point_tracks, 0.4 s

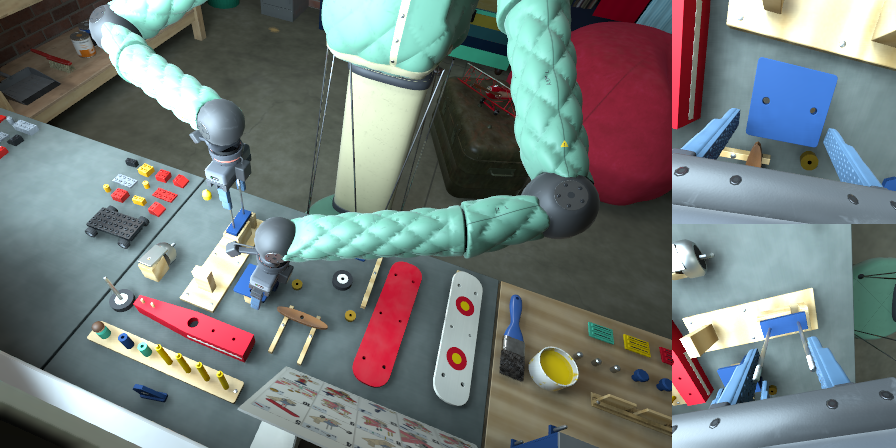R -241 -69 892, -9 61 79, 34 -72 60, 55. L -163 145 886, -25 55 80, 35 -72 60, 98. Base. Camera 854, 9 -62 -78
0: (226.7, 155.7, 0.798)
1: (225.3, 204.8, 0.869)
2: (241.1, 183.4, 0.915)
10: (271.6, 260.5, 0.790)
11: (276.9, 264.8, 0.922)
12: (253.8, 305.8, 0.851)
base: (0.000, 0.000, 0.000)

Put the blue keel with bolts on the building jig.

0: (227.1, 157.7, 0.802)
1: (226.7, 204.9, 0.877)
2: (240.3, 186.4, 0.916)
10: (272.0, 261.2, 0.793)
11: (277.1, 265.5, 0.924)
12: (254.2, 306.4, 0.853)
